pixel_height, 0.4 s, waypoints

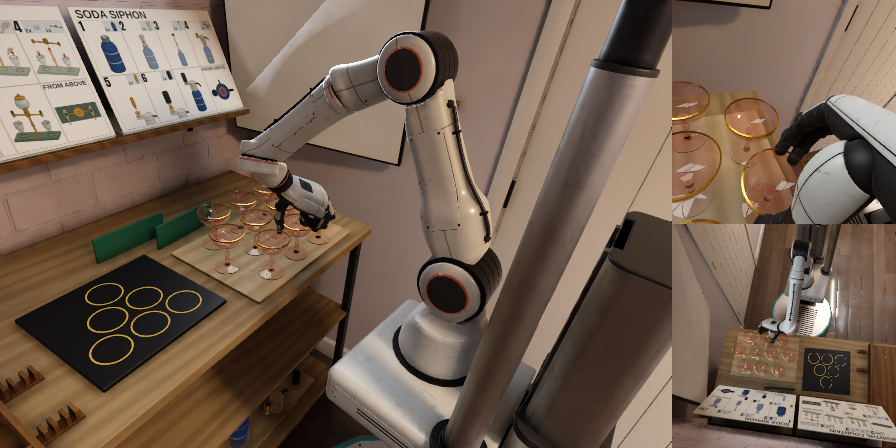R -32 583 996, -9 95 31, 96 0 29, 78, tips 21 12 177, 34 112 178, 9 109 178, -14 57 87, -30 57 78. Base. Camera 699, 6 50 87, 99 -11 0

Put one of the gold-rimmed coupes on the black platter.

R310216153500495500486t501513500i499493499m500494499r499502494l499502495
